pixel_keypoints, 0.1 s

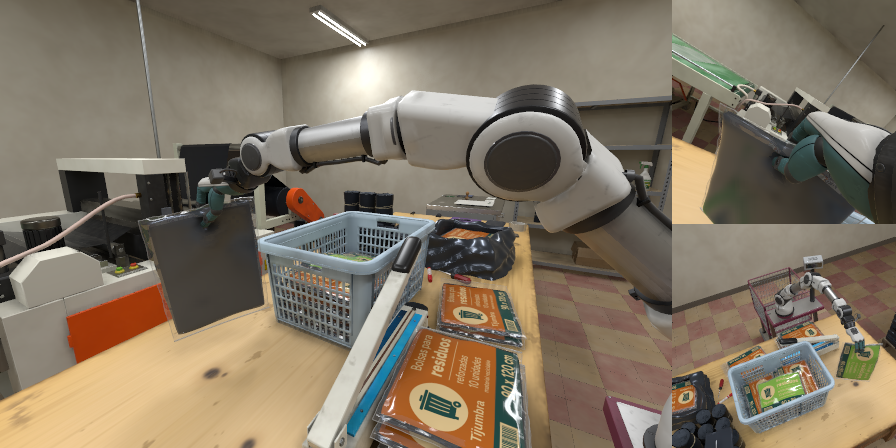R -276 -3 653, -33 85 41, -71 -51 49, 0, tips 24 47 121, 21 61 127, 5 52 123, -12 49 119. Camera 514, -1 -97 -23

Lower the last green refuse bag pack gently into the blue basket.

R382420499t497530482i498468485m500493496r500501500
